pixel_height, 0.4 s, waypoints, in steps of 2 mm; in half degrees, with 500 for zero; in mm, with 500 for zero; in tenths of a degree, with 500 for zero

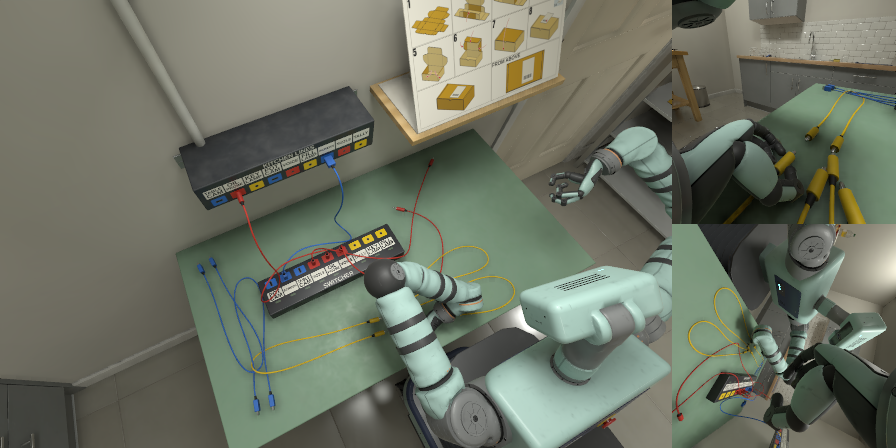R 512 731 475, -84 50 21, -25 0 -97, 13, tips 14 21 91, 14 57 91, 5 37 62. L 156 998 191, -72 67 20, 27 0 96, 9, tips 15 -24 90, 15 -55 91, 5 -36 62. Base. Camera 1806, -3 88 47, 100 3 0

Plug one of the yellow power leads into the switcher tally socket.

R547188538500500500501t501499500i500500500m500500500 L401325404500500500495t500495498i501508498m500500499 B500500500
